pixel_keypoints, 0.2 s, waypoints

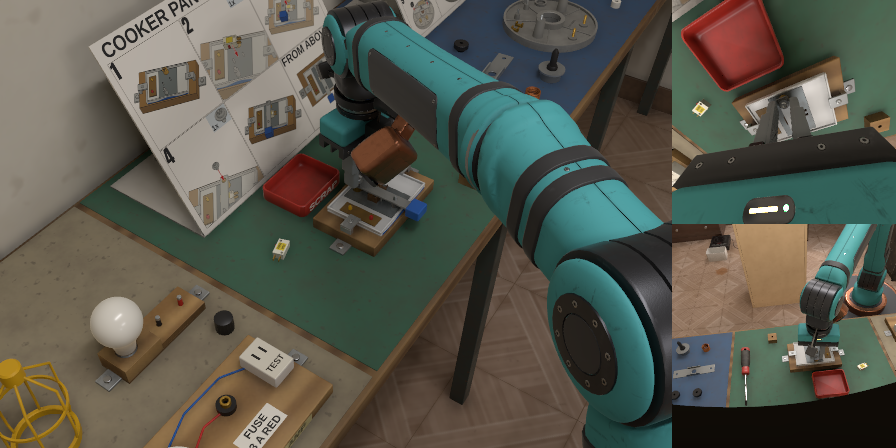R 32 -73 1091, 0 70 72, 70 -51 50, 17. Camera 788, 0 -70 -72

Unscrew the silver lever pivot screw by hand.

R523324500520430502523417498
